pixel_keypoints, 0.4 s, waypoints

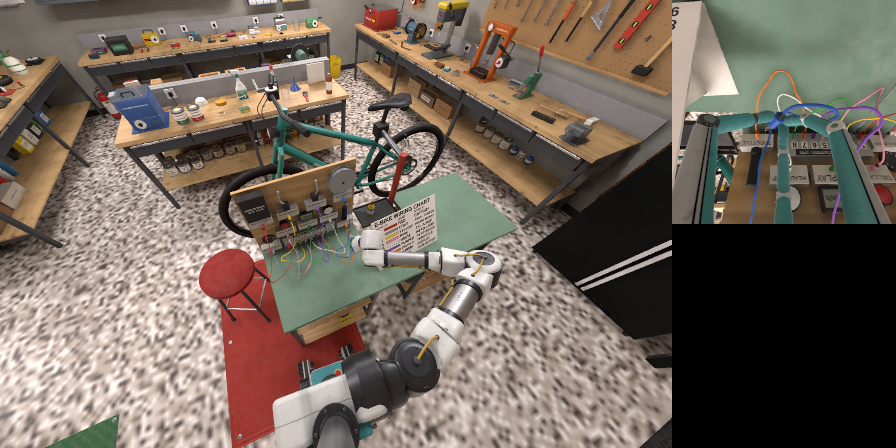R 79 125 1146, -20 22 95, -97 -16 -17, 6, tips 0 -21 197, 3 2 199, -4 1 200. Base. Camera 1167, -1 -59 -80

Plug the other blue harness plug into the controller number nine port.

R517524588515521585506526577t500523491i466481479m535481479
